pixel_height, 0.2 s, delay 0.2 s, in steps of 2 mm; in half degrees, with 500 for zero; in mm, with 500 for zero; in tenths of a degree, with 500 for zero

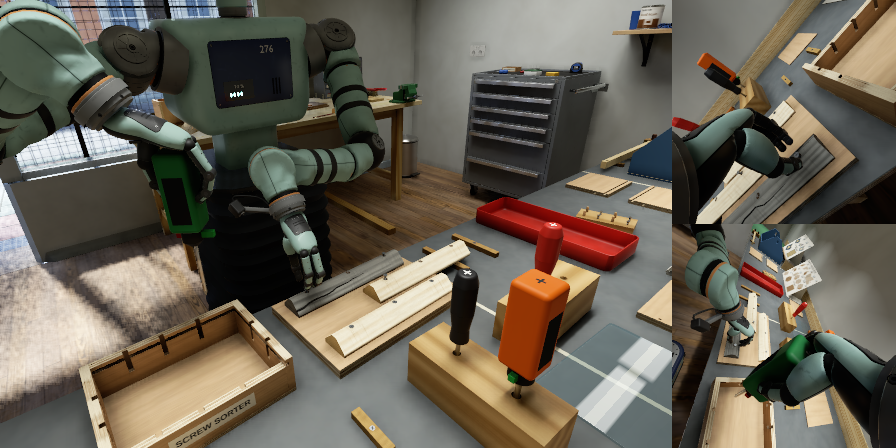R -208 170 473, -1 100 9, 100 1 5, 36, tips 22 16 104, 17 64 105, 3 64 105. L -75 380 582, 0 100 0, -61 0 79, 20, tips 13 -23 105, 18 -56 106, 3 -56 106. Base. Camera 1251, -2 43 90, 100 5 0

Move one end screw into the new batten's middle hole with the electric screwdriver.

R180191541500500500485t498524493i500482496m500494498 L304285429500500500499t500500500i500500500m500501500 B500500500
